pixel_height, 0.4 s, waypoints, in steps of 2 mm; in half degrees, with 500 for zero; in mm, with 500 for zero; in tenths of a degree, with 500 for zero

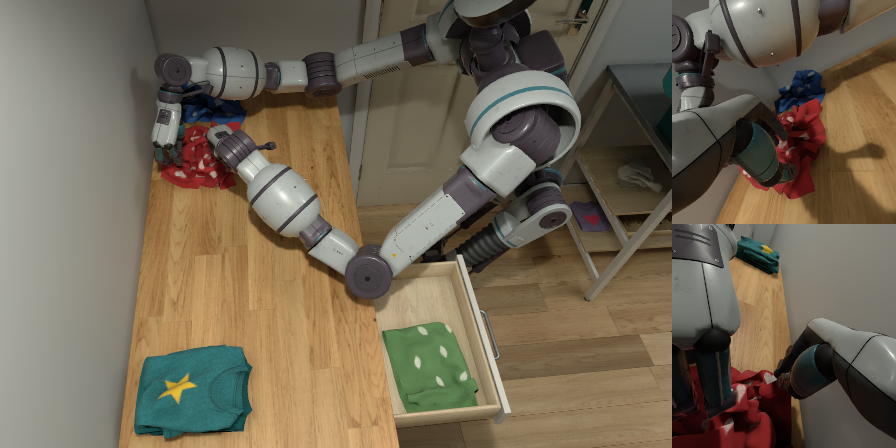R -395 1128 1088, 1 100 1, -28 1 -96, 0, tips 20 49 152, 31 59 154, 4 61 153. L -263 1139 1111, -14 97 22, 51 26 -82, 45, tips 21 -25 153, 30 -91 155, 6 -91 155. Base. Camera 2019, 4 79 61, 100 -5 0

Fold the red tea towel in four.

R175158445500500500500t505530486i497480489m502491495 L224163428501499501501t500500500i500500500m500500500 B500500500
